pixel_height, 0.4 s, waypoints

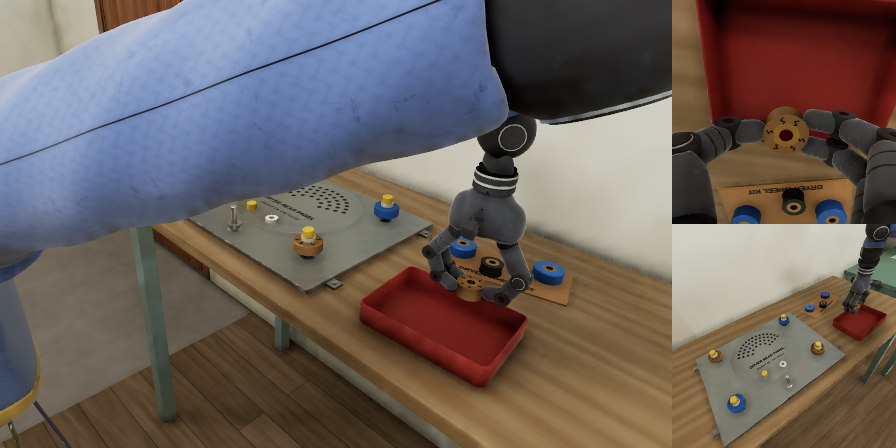R 242 417 621, 1 100 0, -77 0 63, 34, tips 0 -29 158, 15 28 160, -15 27 160. Base. Camera 466, 3 45 89, 100 -6 0

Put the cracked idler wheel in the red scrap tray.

R471304022500500500485t500507497i500494498m500493498 B500500500
